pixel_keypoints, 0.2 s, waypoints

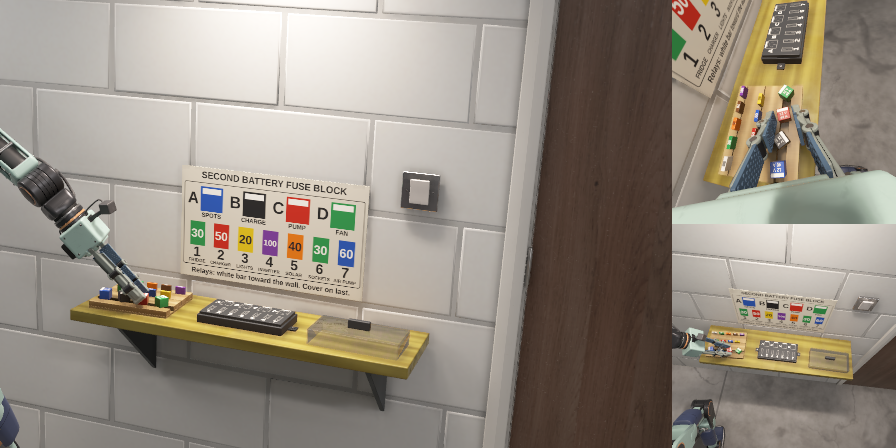R -408 134 1788, 62 75 22, 5 24 -97, 29. Base. Camera 1355, 6 -97 -23

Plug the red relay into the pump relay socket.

R261532499303592500299603500 B500501500
